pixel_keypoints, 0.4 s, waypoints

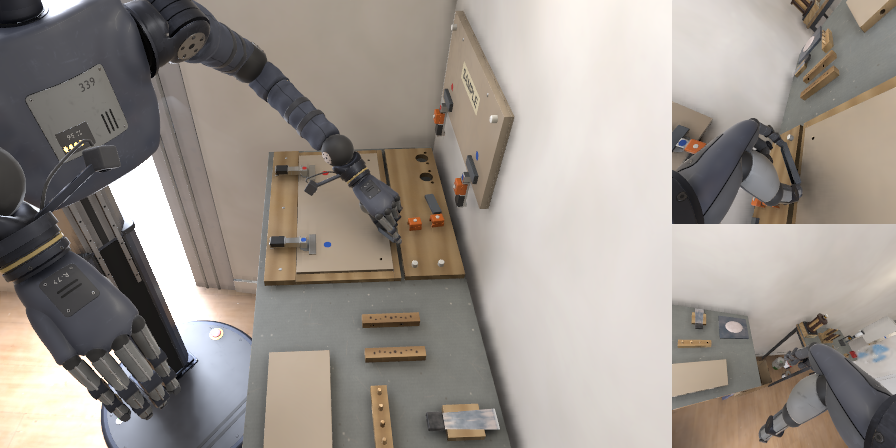R -215 139 537, 1 69 72, 77 45 -45, 96, tips 15 -12 123, 21 106 124, 4 106 125, -13 107 122, -28 104 102. L 121 19 1185, 42 69 59, -46 -40 79, 42, tips 14 -8 125, 15 -86 125, 7 -44 63, -10 -41 57, -22 -41 51. Base. Camera 1783, -1 -69 -72

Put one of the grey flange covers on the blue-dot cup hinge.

R256593500 L533448505539508493553516506t501485499i501516499m500500500r501501501l500500499 B500500500
